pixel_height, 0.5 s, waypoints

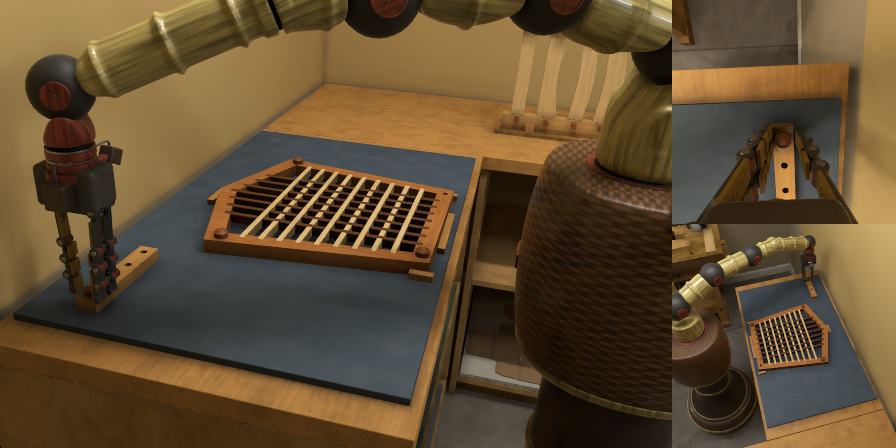R -330 483 808, 1 100 1, -96 1 27, 33. Base. Camera 537, 2 42 91, 100 -4 0

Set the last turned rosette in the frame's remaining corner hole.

R089280053500501500467 B500500500
